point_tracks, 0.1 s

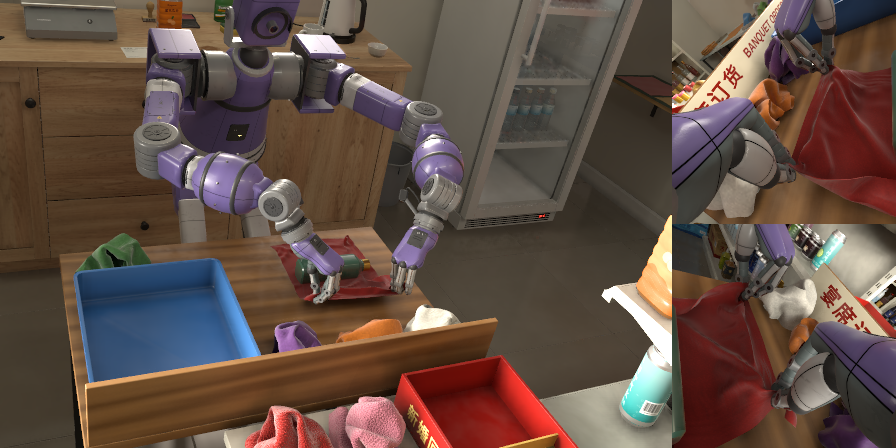R -29 143 1443, -11 86 50, 92 28 -28, 0, tips 14 37 125, 20 49 125, 4 48 126, -12 47 122. L 133 135 1506, -18 86 48, 45 -36 82, 0, tips 14 -39 125, 19 -50 125, 5 -48 126, -12 -46 122. Base. Camera 927, 16 -84 -52
0: (326.7, 242.8, 1.383)
1: (316.5, 290.0, 1.446)
2: (325.3, 292.9, 1.441)
3: (0.014, 0.037, 0.125)
4: (0.020, 0.049, 0.125)
5: (0.004, 0.048, 0.126)
6: (-0.012, 0.047, 0.122)
10: (408.6, 238.0, 1.449)
11: (397.8, 283.0, 1.514)
12: (394.4, 287.0, 1.498)
13: (0.014, -0.039, 0.125)
14: (0.019, -0.050, 0.125)
15: (0.005, -0.048, 0.126)
16: (-0.012, -0.046, 0.122)
base: (0.000, 0.000, 0.000)

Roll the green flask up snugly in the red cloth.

0: (324.3, 232.4, 1.383)
1: (315.1, 280.3, 1.446)
2: (323.9, 283.1, 1.440)
3: (0.017, 0.059, 0.118)
4: (0.019, 0.036, 0.120)
5: (0.004, 0.042, 0.122)
10: (407.8, 227.8, 1.452)
11: (396.4, 273.7, 1.515)
12: (392.9, 277.4, 1.498)
13: (0.017, -0.060, 0.117)
14: (0.019, -0.038, 0.120)
15: (0.005, -0.042, 0.122)
16: (-0.012, -0.047, 0.122)
